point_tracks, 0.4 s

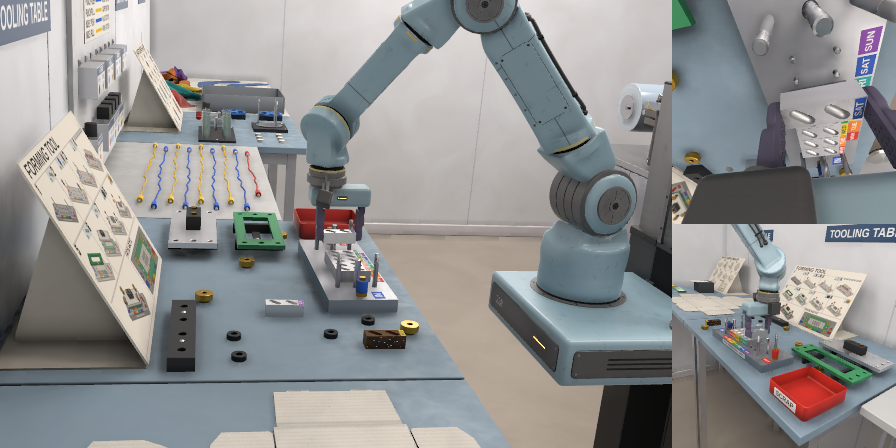R -23 16 1420, -7 96 27, 98 1 21, 57. Base. Camera 480, 7 -96 -27
0: (326.4, 165.6, 1.387)
1: (300.7, 231.9, 1.412)
2: (343.5, 232.1, 1.428)
base: (0.000, 0.000, 0.000)

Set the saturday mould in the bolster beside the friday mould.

0: (328.2, 168.7, 1.391)
1: (305.2, 234.6, 1.417)
2: (342.6, 234.7, 1.431)
